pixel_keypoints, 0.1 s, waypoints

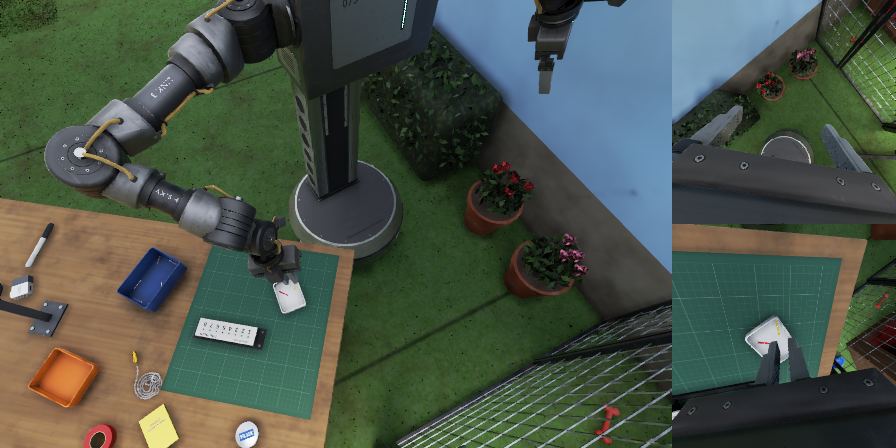R -114 136 852, 24 54 81, 97 -17 -18, 13. L 451 -333 716, 44 34 83, -37 91 -18, 110. Base. Camera 883, -3 -45 -89

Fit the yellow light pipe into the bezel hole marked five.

R449544501453568512465576509 L718188501705300501721223500 B500500500
